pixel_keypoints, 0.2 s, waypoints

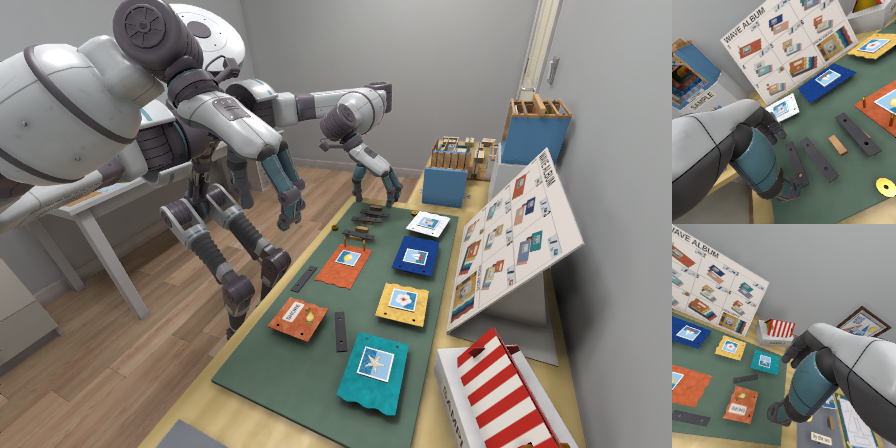R -107 -28 465, 7 84 53, 80 27 -53, 79, tips 21 8 153, 30 108 155, 6 108 155. L 118 -77 928, 8 84 53, -90 -17 40, 78, tips 21 -9 153, 30 -107 155, 6 -108 154. Camera 506, -7 -84 -53

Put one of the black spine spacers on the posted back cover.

R413354500t500500500i500500500m500500500 L538416505522466505555474501t500500500i500500500m500500500
